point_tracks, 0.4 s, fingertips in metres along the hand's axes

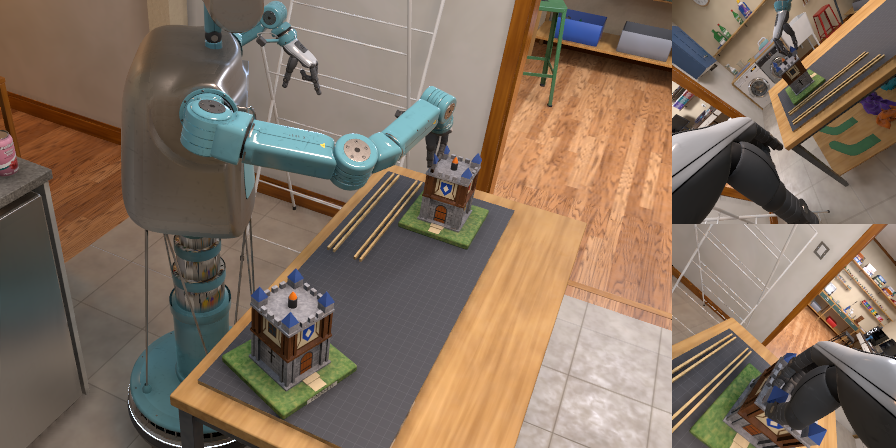R 250 -169 1739, -8 82 57, 45 -48 75, 19, tips 15 28 125, 24 61 126, 6 63 125. L -100 -406 2013, -8 82 57, -95 -24 21, 64, tips 15 8 124, 15 -100 126, 6 -43 74. Base. Camera 1059, 7 -82 -57
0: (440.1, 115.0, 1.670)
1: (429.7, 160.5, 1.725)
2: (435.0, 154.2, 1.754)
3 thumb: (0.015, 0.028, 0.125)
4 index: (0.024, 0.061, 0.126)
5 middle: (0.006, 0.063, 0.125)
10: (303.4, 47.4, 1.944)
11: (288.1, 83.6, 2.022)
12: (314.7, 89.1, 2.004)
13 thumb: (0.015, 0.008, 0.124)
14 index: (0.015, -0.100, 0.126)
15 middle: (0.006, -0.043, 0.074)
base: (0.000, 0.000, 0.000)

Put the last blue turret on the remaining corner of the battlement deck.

0: (440.6, 114.3, 1.678)
1: (431.6, 158.4, 1.738)
2: (434.7, 154.5, 1.756)
3 thumb: (0.018, 0.039, 0.122)
4 index: (0.022, 0.054, 0.124)
5 middle: (0.006, 0.060, 0.124)
10: (303.3, 47.3, 1.944)
11: (288.0, 83.6, 2.021)
12: (314.6, 89.1, 2.003)
13 thumb: (0.015, 0.007, 0.124)
14 index: (0.015, -0.101, 0.126)
